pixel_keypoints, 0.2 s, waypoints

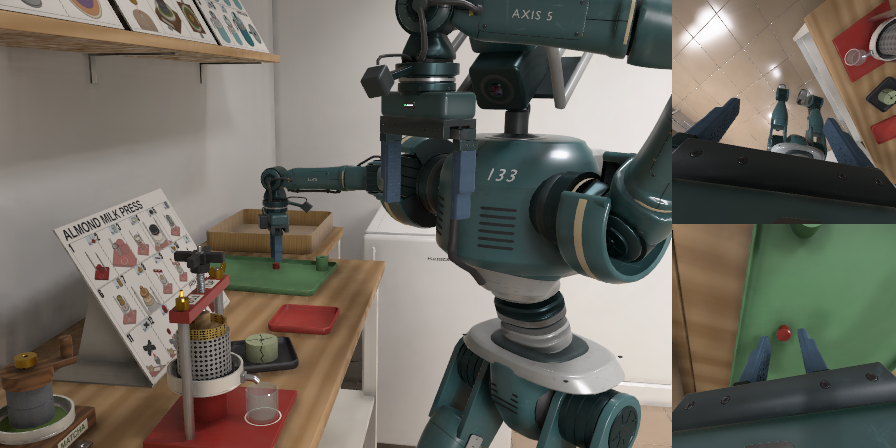R -161 84 1719, 0 98 20, 29 20 -94, 36. L 100 -28 729, 0 98 21, -53 -18 83, 110. Base. Camera 491, 0 -98 -21

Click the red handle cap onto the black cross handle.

R439486501438547501442555501 L589303500 B500500500
